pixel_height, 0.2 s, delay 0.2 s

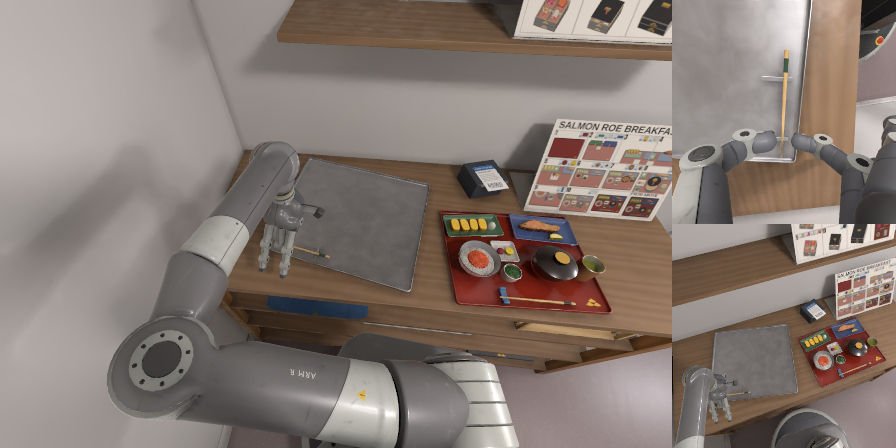R -127 679 437, 1 100 0, -32 0 -95, 17, tips 0 -21 158, 30 124 157, 0 19 160, -30 124 157. Base. Camera 767, 0 82 57, 100 0 0

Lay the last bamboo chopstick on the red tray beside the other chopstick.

R290238063500500501499t500500500i500500500m500499500r500500500 B500500500
